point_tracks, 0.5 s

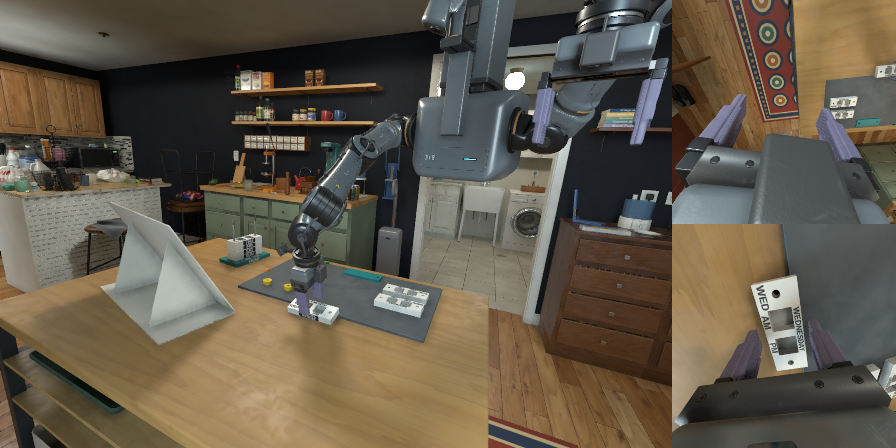R -66 207 817, 5 91 41, 44 -39 81, 62. L 337 -120 415, -5 97 23, -73 -19 66, 94. Base. Camera 432, 5 -97 -23
0: (306.4, 261.8, 0.768)
1: (302.2, 309.7, 0.784)
2: (317.6, 291.6, 0.850)
10: (605.0, 36.2, 0.388)
11: (534.6, 134.5, 0.453)
12: (641.4, 134.3, 0.378)
base: (0.000, 0.000, 0.000)

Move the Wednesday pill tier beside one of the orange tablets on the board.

0: (306.9, 267.2, 0.775)
1: (302.9, 314.8, 0.790)
2: (318.0, 296.5, 0.857)
10: (605.0, 36.2, 0.388)
11: (534.5, 134.4, 0.453)
12: (641.3, 134.3, 0.378)
